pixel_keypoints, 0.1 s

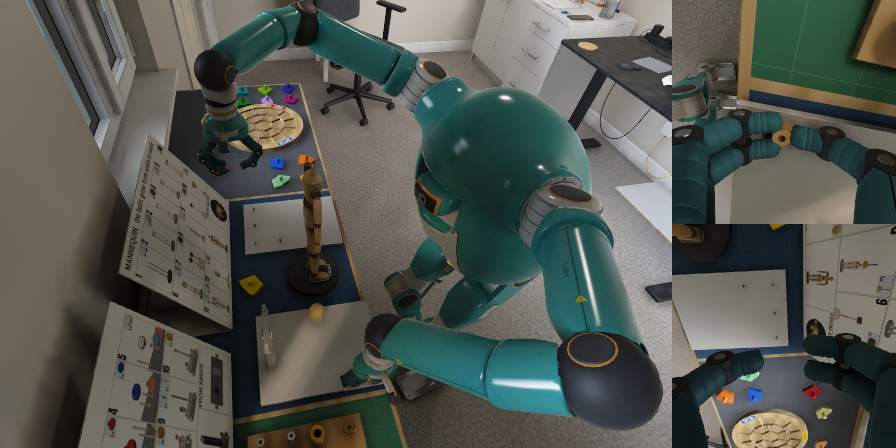R -233 -126 880, -5 65 76, -98 11 -16, 30, tips 0 -24 130, 12 22 131, -12 23 131. L 68 323 810, -6 60 79, -94 23 -25, 5, tips 0 13 129, 12 -9 130, -12 -10 130. Base. Camera 822, 4 -68 -73

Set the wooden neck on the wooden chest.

R389350500411415501385418499t500500500i500501500m500500500 L539700500527729501536725499t500498499i500502499m500502499 B500500500
